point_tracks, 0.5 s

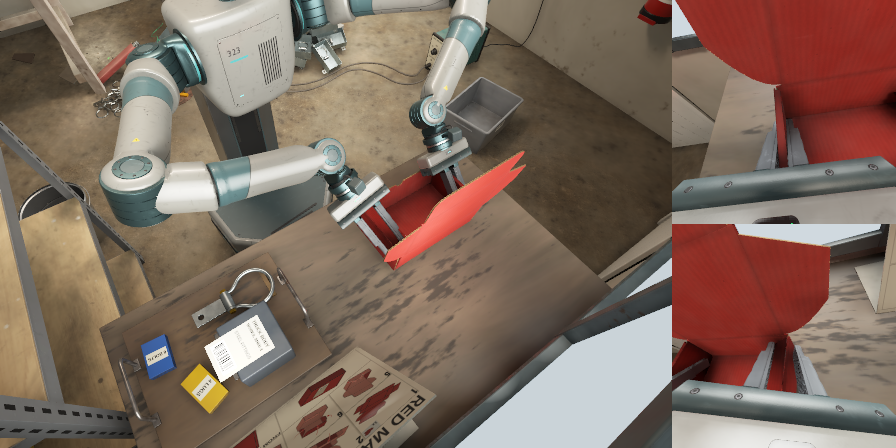R 132 50 823, 61 71 35, -77 63 6, 34. L 332 -45 943, 42 88 23, -84 47 -28, 9. Base. Camera 811, 0 -51 -86
0: (362.5, 206.3, 0.781)
1: (402.3, 237.3, 0.822)
2: (383.8, 252.1, 0.825)
10: (446.1, 163.6, 0.915)
11: (457.9, 208.3, 0.939)
12: (466.2, 203.1, 0.947)
base: (0.000, 0.000, 0.000)

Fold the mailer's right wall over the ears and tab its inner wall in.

0: (371.5, 207.7, 0.839)
1: (400.6, 247.0, 0.870)
2: (383.9, 257.6, 0.855)
10: (444.2, 167.3, 0.931)
11: (457.6, 210.7, 0.951)
12: (463.3, 207.3, 0.956)
